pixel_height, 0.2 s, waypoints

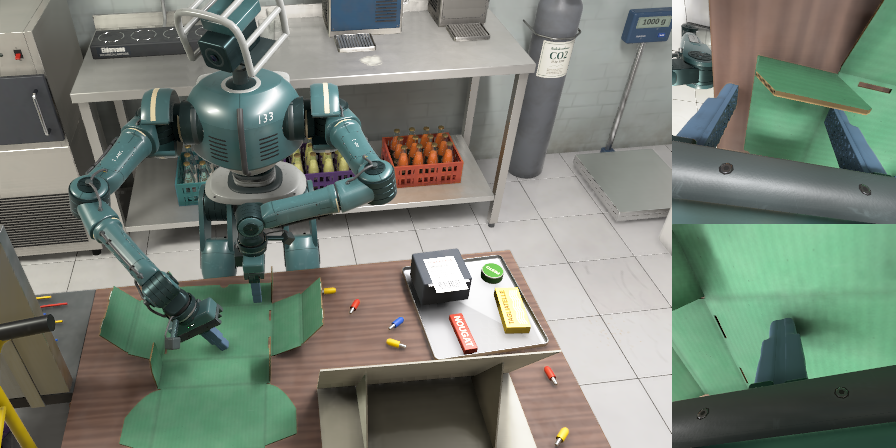R -261 1114 910, 50 86 2, -86 50 -5, 0. L -197 1103 1086, 0 100 1, 6 1 -100, 80. Base. Camera 1132, 0 64 77, 100 0 0

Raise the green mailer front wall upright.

R223346005500500500501 L258289010500500500500 B500500500
